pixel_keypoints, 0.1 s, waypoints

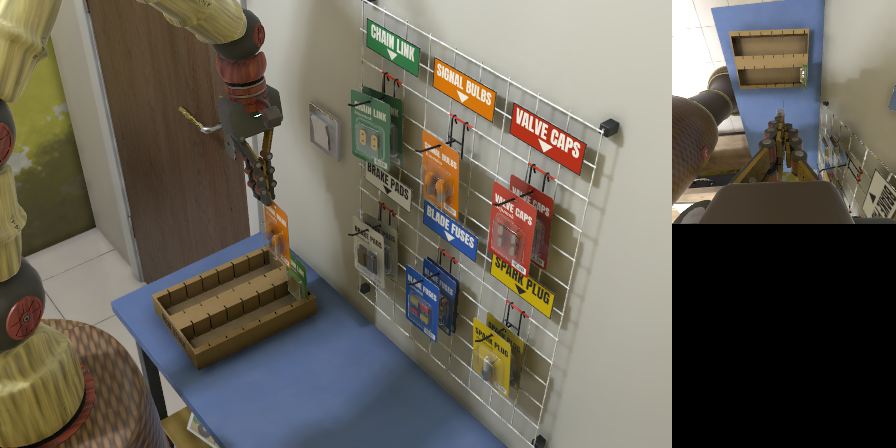R -120 -55 1481, 11 84 53, 83 -38 42, 0. Base. Camera 1249, -1 -77 -64

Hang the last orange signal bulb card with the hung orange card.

R441332439449437441457433440 B500500500
